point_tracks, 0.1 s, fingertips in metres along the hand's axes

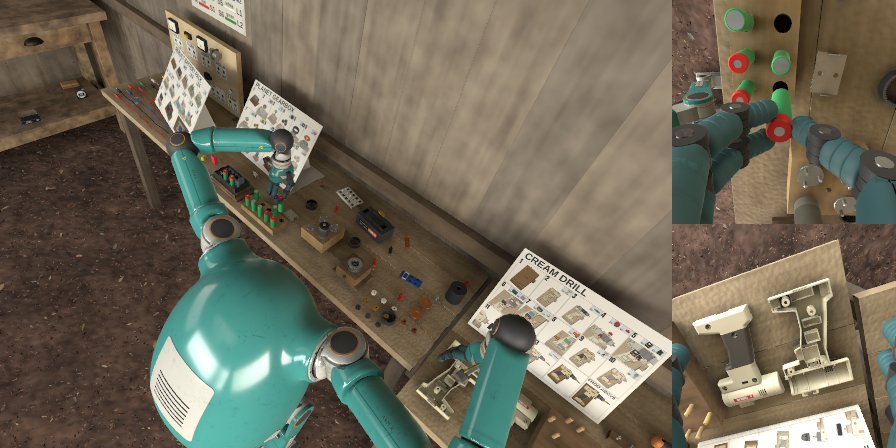R 299 361 883, -12 68 73, -51 -67 54, 126, tips 0 -75 146, 12 74 147, -12 74 147. L -190 -94 1347, -11 68 73, 69 -48 54, 8, tips 0 13 145, 12 -12 147, -12 -13 147. Base. Camera 1075, 11 -68 -73
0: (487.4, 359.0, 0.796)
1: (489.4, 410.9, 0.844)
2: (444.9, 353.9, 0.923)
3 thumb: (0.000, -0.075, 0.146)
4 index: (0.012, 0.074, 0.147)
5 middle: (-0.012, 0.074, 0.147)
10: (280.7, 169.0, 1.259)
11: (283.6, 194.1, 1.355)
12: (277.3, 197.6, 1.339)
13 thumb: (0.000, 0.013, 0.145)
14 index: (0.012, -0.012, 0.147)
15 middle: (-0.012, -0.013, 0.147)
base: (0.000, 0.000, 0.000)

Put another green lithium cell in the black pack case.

0: (487.3, 358.9, 0.796)
1: (489.3, 410.8, 0.844)
2: (444.8, 353.8, 0.923)
10: (272.5, 158.9, 1.258)
11: (275.0, 185.2, 1.351)
12: (270.5, 187.7, 1.340)
13 thumb: (0.000, 0.005, 0.142)
14 index: (0.012, -0.007, 0.144)
15 middle: (-0.012, -0.006, 0.145)
